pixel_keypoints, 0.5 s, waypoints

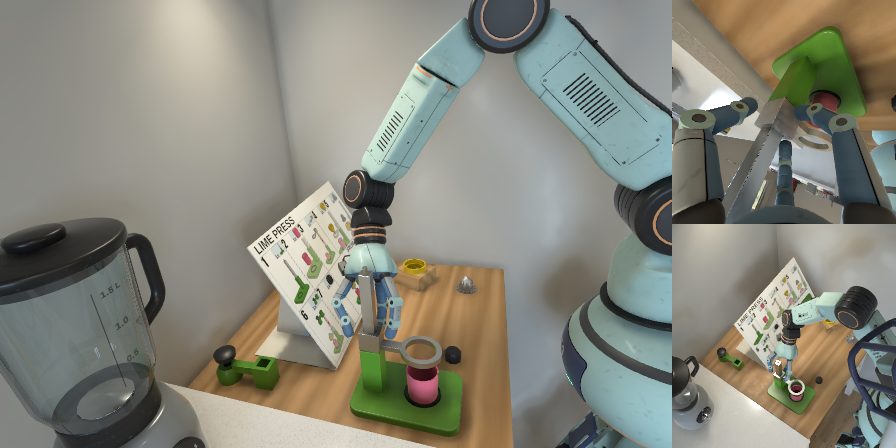R 65 184 675, 2 98 -21, 100 -1 4, 54, tips 0 -42 146, 19 11 147, -35 22 147. Base. Camera 1402, -11 -92 -38

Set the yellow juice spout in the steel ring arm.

R534535505509637505563635507t500494501i523513499m494501500 B500500500
